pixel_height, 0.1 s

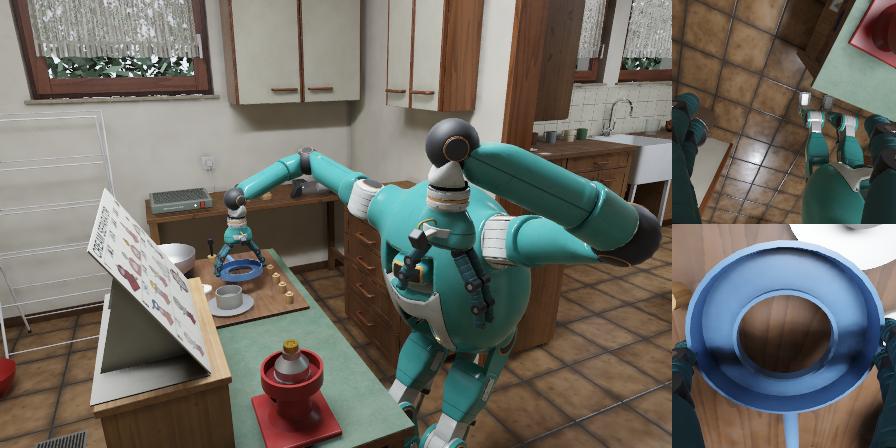R -324 604 1355, -1 100 -1, -88 -1 -47, 126, tips 0 -77 144, 12 78 144, -12 78 144. L 157 329 615, 0 100 1, -68 -1 73, 126, tips 0 75 145, 12 -74 147, -12 -74 147. Base. Camera 685, 0 32 95, 100 1 0

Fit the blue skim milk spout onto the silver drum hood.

R243257126500478500497t500517505i500488504m500485505 L440297356
